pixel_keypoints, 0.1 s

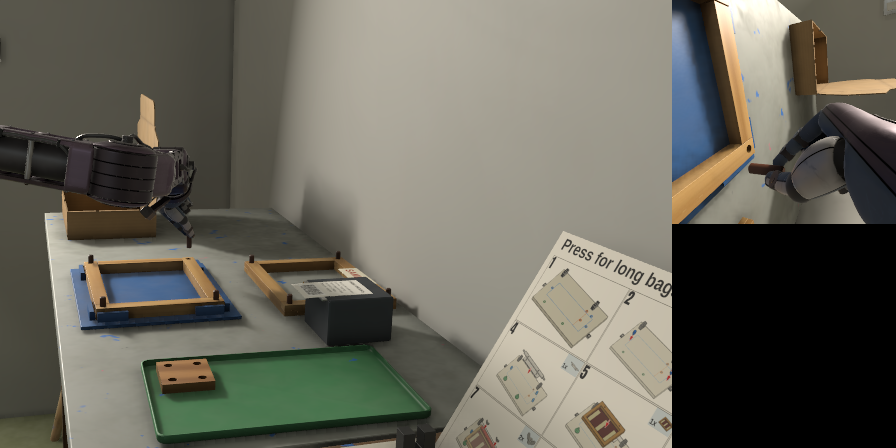R -286 14 1611, 41 73 55, -63 -21 75, 0, tips 13 30 104, 13 48 105, 6 38 53, -8 36 47, -19 35 43. Base. Camera 474, 5 -97 -22

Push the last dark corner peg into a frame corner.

R319440499355511498348507501t501509497i501493498m500500500r500500500l500500500 B501503511
